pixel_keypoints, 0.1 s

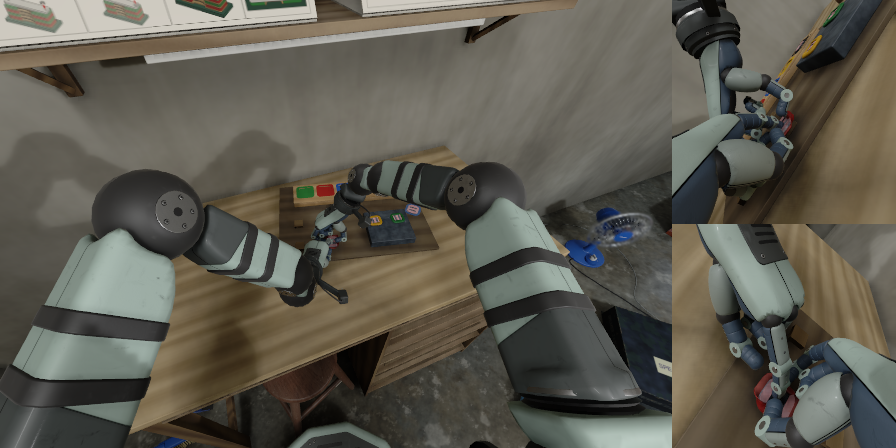R -12 49 728, 14 75 65, -99 7 13, 11, tips 15 23 90, 14 57 91, 6 37 55, -8 35 49. L -34 96 705, 5 38 92, -16 92 -37, 0, tips 27 -65 79, 25 -96 100, 5 -34 54, -8 -32 49. Base. Head -8 48. Camera 591, 0 -67 -74

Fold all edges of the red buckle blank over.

R487472503502524502488526504t500495501i499503501m500500507r500498506 L482538520484568512486557514t500500500i496531506m500500501r500500500 B500500500
